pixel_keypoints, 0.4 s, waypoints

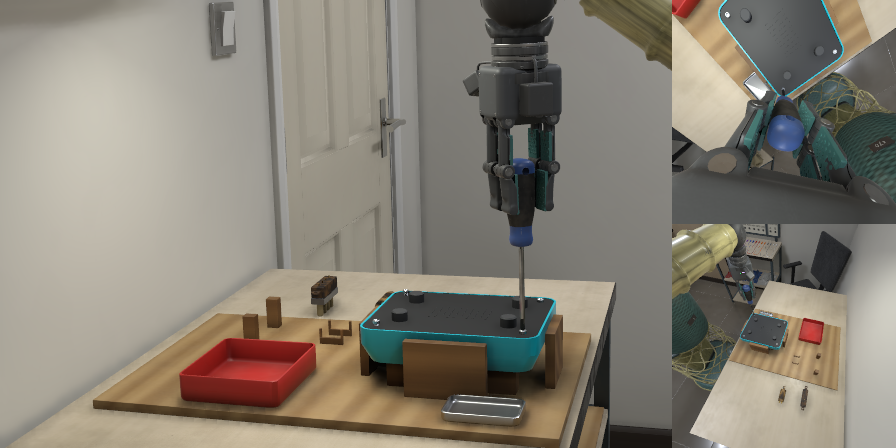R 213 -34 1258, 5 98 20, 95 -11 30, 31. Base. Camera 1339, -4 -98 -20

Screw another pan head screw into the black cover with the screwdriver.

R683302499676457509692459488 B500500500
